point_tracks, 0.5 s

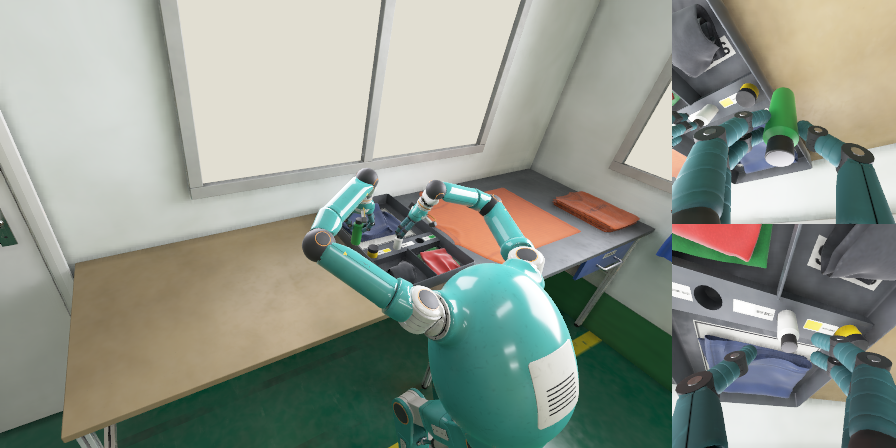R 281 27 1451, -34 64 68, -64 37 -67, 60, tips 0 -39 145, 12 38 146, -12 38 146. L 80 10 1322, -8 66 75, -100 -6 -6, 28, tips 0 22 145, 12 -22 146, -12 -25 147. Base. Camera 1727, 8 -83 -55
0: (418.9, 209.9, 1.369)
1: (409.0, 226.0, 1.478)
2: (398.9, 233.4, 1.425)
3: (0.000, -0.039, 0.145)
4: (0.012, 0.038, 0.146)
5: (-0.012, 0.038, 0.146)
10: (361.0, 203.0, 1.232)
11: (350.1, 225.3, 1.320)
12: (363.0, 226.0, 1.323)
13: (0.000, 0.022, 0.145)
14: (0.012, -0.022, 0.146)
15: (-0.012, -0.025, 0.147)
base: (0.000, 0.000, 0.000)

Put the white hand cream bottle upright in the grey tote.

0: (433.5, 203.0, 1.355)
1: (422.1, 219.4, 1.466)
2: (412.4, 227.7, 1.407)
3: (0.000, -0.042, 0.145)
4: (0.012, 0.042, 0.146)
5: (-0.012, 0.042, 0.146)
10: (361.2, 202.9, 1.232)
11: (352.1, 225.3, 1.320)
12: (361.2, 225.8, 1.323)
13: (0.000, 0.007, 0.139)
14: (0.012, -0.012, 0.143)
15: (-0.012, -0.012, 0.143)
